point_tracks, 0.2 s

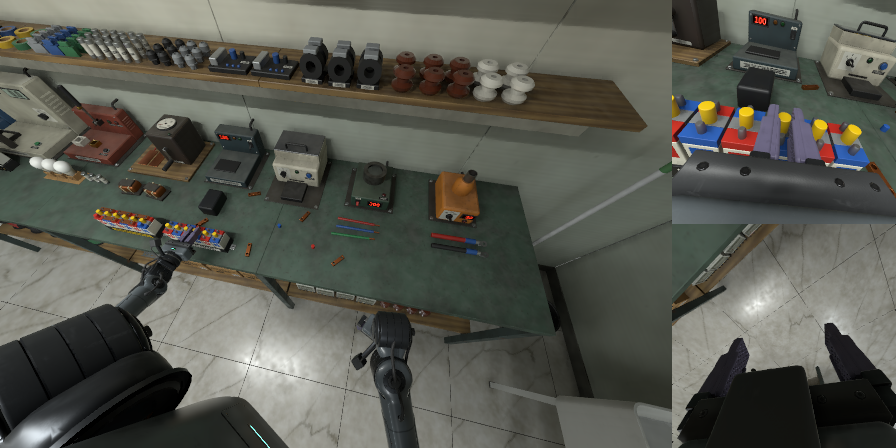R 116 328 650, 0 51 86, 80 52 -31, 94. L -575 30 909, 20 -72 66, 98 17 -11, 15. Base. Camera 1793, 0 -51 -86
0: (382.6, 332.5, 0.547)
1: (358.7, 323.0, 0.668)
2: (392.2, 349.6, 0.633)
10: (173.3, 254.4, 0.829)
11: (197.3, 231.0, 0.907)
12: (189.5, 229.5, 0.911)
base: (0.000, 0.000, 0.000)

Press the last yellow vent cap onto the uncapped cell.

0: (382.7, 332.4, 0.547)
1: (358.8, 323.0, 0.668)
2: (392.3, 349.6, 0.633)
10: (175.3, 255.9, 0.837)
11: (197.3, 232.3, 0.915)
12: (192.7, 231.4, 0.917)
